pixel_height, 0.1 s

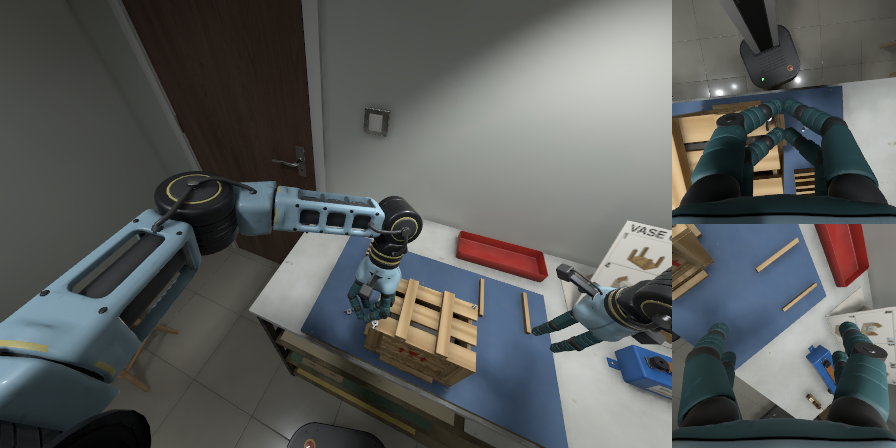R 463 470 194, 23 93 29, 79 -36 50, 112, tips 18 -66 131, 19 66 131, -19 66 131, -19 -66 131. L 65 500 223, -18 93 -31, -86 0 51, 0, tips 18 5 130, 19 -8 131, -19 -6 130, -19 7 130. Base. Camera 712, 0 72 69, 100 0 0

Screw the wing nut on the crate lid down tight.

R571317242500500500500t500501500i500499500m500499500r500500500 L367312211502500499501t500499499i500502498m500501499r500498499 B500500500
